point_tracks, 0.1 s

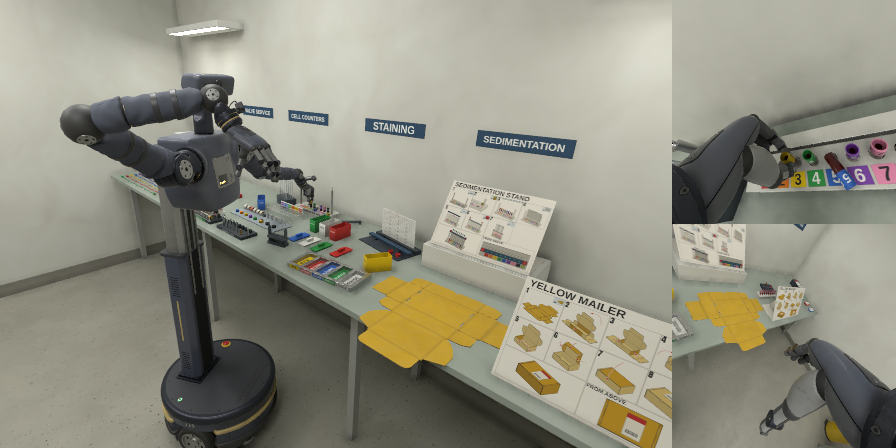R -216 -135 1020, -2 93 36, 97 11 -23, 96, tips 15 -12 123, 21 106 124, 4 106 125, -13 107 122, -28 104 102. L -160 -141 2350, 8 95 31, -40 31 -86, 5, tips 16 -32 125, 16 -57 125, 6 -46 62, -10 -43 56, -22 -41 51. Base. Camera 777, 2 -93 -36
0: (253.9, 129.1, 0.977)
1: (237.3, 172.1, 1.033)
2: (276.0, 175.5, 1.007)
3: (0.015, -0.012, 0.123)
4: (0.021, 0.106, 0.124)
5: (0.004, 0.106, 0.125)
6: (-0.013, 0.107, 0.122)
7: (-0.028, 0.104, 0.102)
10: (307.8, 182.1, 2.313)
11: (308.8, 201.2, 2.339)
12: (310.6, 200.2, 2.361)
13: (0.016, -0.032, 0.125)
14: (0.016, -0.057, 0.125)
15: (0.006, -0.046, 0.062)
16: (-0.010, -0.043, 0.056)
17: (-0.022, -0.041, 0.051)
base: (0.000, 0.000, 0.000)

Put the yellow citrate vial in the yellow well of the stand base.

0: (254.0, 129.1, 0.977)
1: (237.4, 172.1, 1.033)
2: (276.1, 175.5, 1.006)
10: (307.9, 182.8, 2.314)
11: (309.0, 201.8, 2.342)
12: (310.4, 201.0, 2.360)
13: (0.017, -0.042, 0.122)
14: (0.018, -0.046, 0.121)
16: (-0.011, -0.042, 0.056)
base: (0.000, 0.000, -0.001)
